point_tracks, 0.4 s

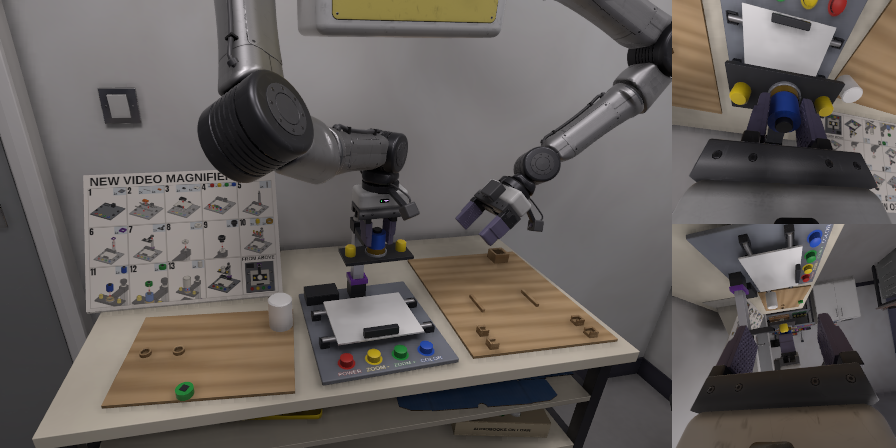R 292 8 856, -69 72 8, 29 37 -88, 76. L 81 24 817, -2 91 42, -97 9 -22, 34. Base. Camera 584, 1 -91 -41
0: (516.5, 184.7, 0.846)
1: (462.1, 218.5, 0.898)
2: (489.2, 236.0, 0.814)
10: (379.8, 177.8, 0.766)
11: (363.1, 236.5, 0.811)
12: (388.6, 234.0, 0.823)
base: (0.000, 0.000, 0.000)

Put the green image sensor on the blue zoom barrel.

10: (379.9, 175.5, 0.764)
11: (360.2, 234.7, 0.808)
12: (391.6, 231.7, 0.822)
